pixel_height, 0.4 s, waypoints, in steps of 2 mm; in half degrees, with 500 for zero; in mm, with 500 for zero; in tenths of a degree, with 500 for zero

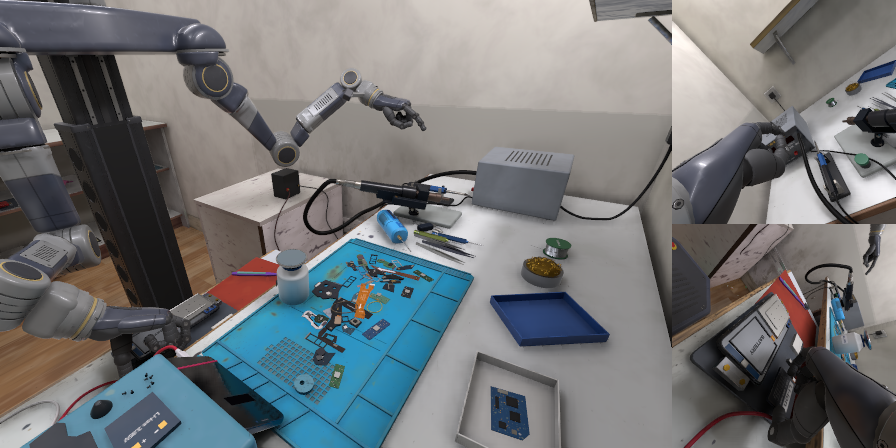R -299 436 367, 30 93 -22, 59 0 81, 30, tips 16 17 108, 16 79 108, 6 44 68, -10 40 60, -21 40 54. L 201 203 983, 35 91 -21, -78 41 48, 0, tips 33 -78 94, 29 -110 121, 5 -41 64, -9 -37 58, -22 -37 54. Base. Camera 1149, -2 45 89, 100 4 0

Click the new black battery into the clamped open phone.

R164362359500500500485t500510497i501489496m500500496r500501497l500501498 L404134473t500500500i500500500m500500500r500500500l500500500 B500500500
